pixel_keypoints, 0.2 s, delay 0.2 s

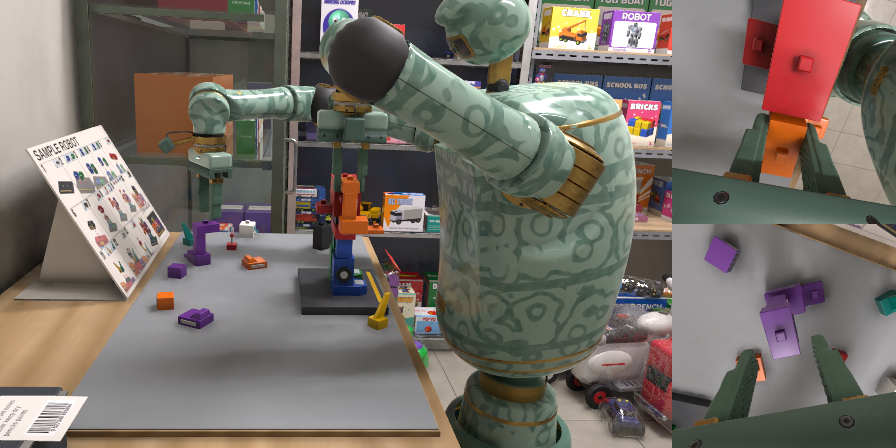R -259 -30 1227, -5 96 26, -57 -24 78, 49. L 22 -66 1002, -4 97 25, 99 2 10, 28. Base. Camera 416, 5 -97 -25

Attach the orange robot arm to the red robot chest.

R374390500 L515338502518446501506445504 B500500500
